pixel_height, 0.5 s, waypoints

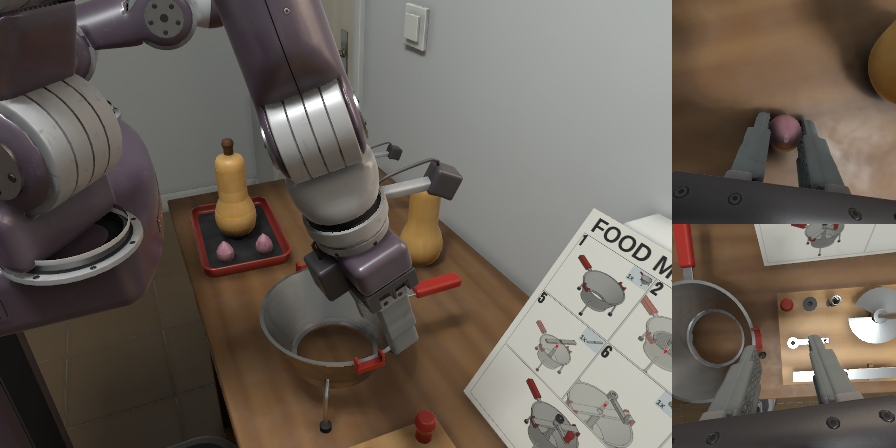R 49 344 379, 29 95 15, 47 -1 -88, 47. L 81 555 907, 36 93 0, -2 1 -100, 29. Base. Camera 574, 0 52 85, 100 0 0

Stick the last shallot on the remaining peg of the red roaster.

L306188070500533500498 B500500500
